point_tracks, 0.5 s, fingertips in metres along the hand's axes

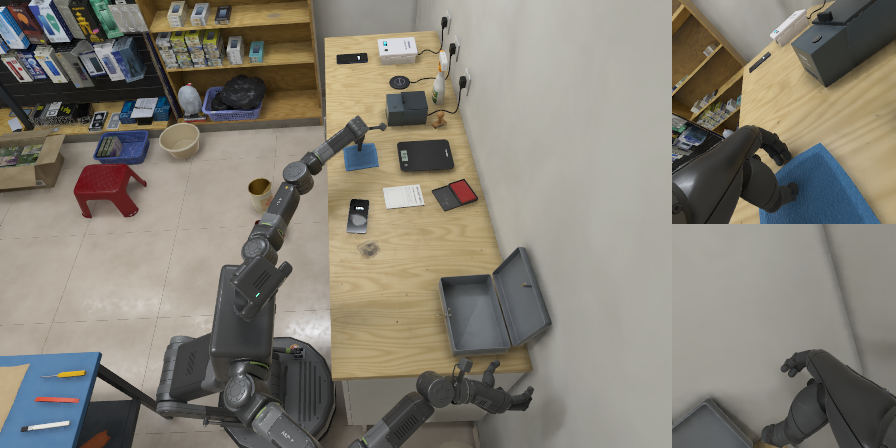R 444 390 1123, 71 -26 66, 66 59 -47, 80, tips 15 0 124, 24 94 125, 6 95 125, -10 40 66, -21 39 60. L 98 -339 1907, 6 57 82, 9 81 -58, 31, tips 15 -24 124, 24 -70 125, 6 -70 125, -10 -40 66, -21 -39 60. Base. Camera 2275, -5 -58 -81
0: (487.9, 402.2, 1.044)
1: (494.4, 362.8, 1.147)
2: (527.6, 392.5, 1.100)
3 thumb: (0.015, 0.000, 0.124)
4 index: (0.024, 0.094, 0.125)
5 middle: (0.006, 0.095, 0.125)
6 ring: (-0.010, 0.040, 0.066)
7 little: (-0.021, 0.039, 0.060)
10: (357.3, 122.6, 1.809)
11: (358.6, 148.1, 1.892)
12: (357.2, 139.6, 1.921)
13 thumb: (0.015, -0.024, 0.124)
14 index: (0.024, -0.070, 0.125)
15 middle: (0.006, -0.070, 0.125)
16 ring: (-0.010, -0.040, 0.066)
17 little: (-0.021, -0.039, 0.060)
base: (0.000, 0.000, 0.000)

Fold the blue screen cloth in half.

0: (487.8, 402.1, 1.044)
1: (494.4, 362.7, 1.147)
2: (527.6, 392.4, 1.100)
10: (357.2, 123.1, 1.811)
11: (358.2, 147.0, 1.899)
12: (357.3, 141.6, 1.918)
13 thumb: (0.015, -0.032, 0.125)
14 index: (0.024, -0.060, 0.125)
15 middle: (0.006, -0.060, 0.125)
16 ring: (-0.010, -0.040, 0.067)
